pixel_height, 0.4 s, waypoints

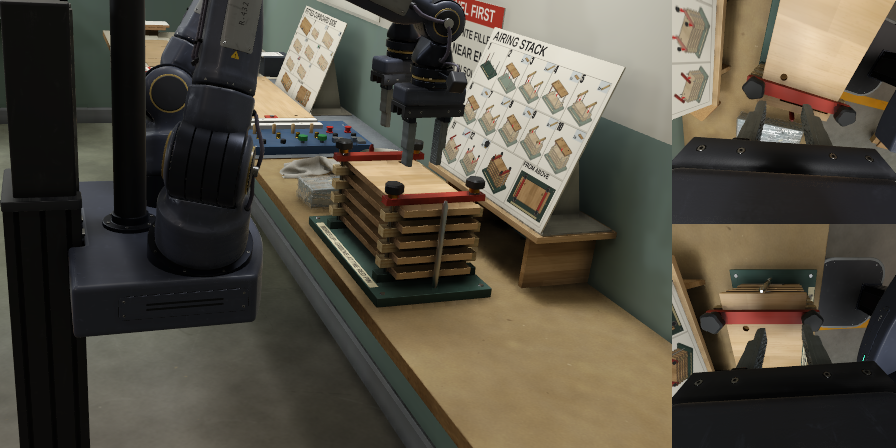R 170 369 1287, 0 100 -1, -91 -1 -41, 44. L 147 369 1542, 1 100 0, -85 1 -52, 44. Base. Camera 606, 3 36 93, 100 -8 0

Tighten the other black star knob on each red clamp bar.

R435156237500407500503 L384119237499405500503 B500500500
